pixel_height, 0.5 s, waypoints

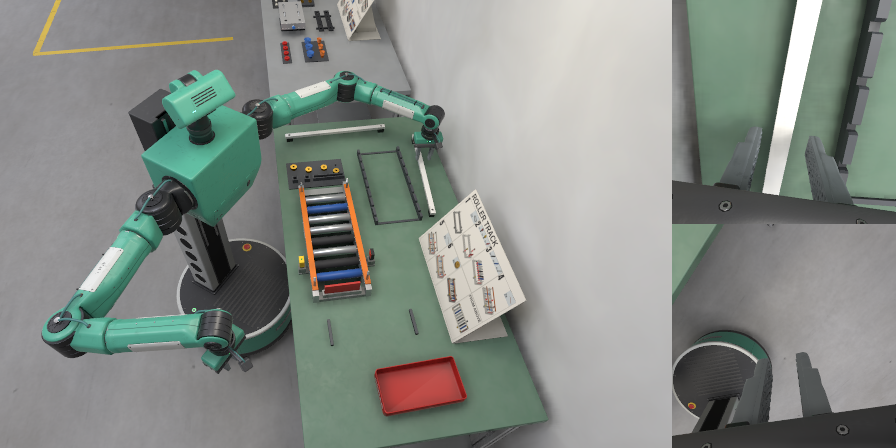R -247 1158 414, 0 100 0, -51 0 -86, 22. L 408 1278 1338, 0 100 0, -100 0 -6, 40. Base. Camera 1350, 2 80 61, 100 -3 0

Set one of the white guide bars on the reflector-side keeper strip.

R229360192500501500500 L422169034500499500500 B500500500
